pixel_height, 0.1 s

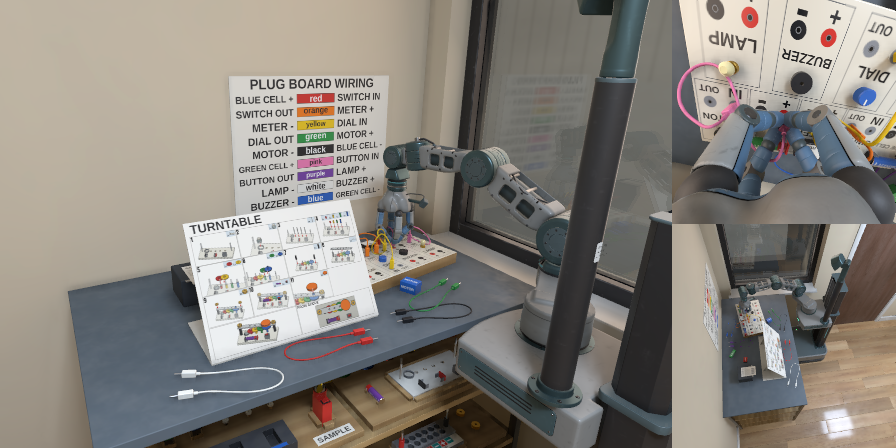R 191 541 1431, 0 100 0, -99 0 -11, 6, tips 0 -11 156, 11 0 156, 0 13 157, -14 0 156. Base. Camera 610, 1 33 94, 100 -2 0

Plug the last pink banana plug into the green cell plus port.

R393238064500500500495t500521486i469500477m500467477r531500477 B500500500
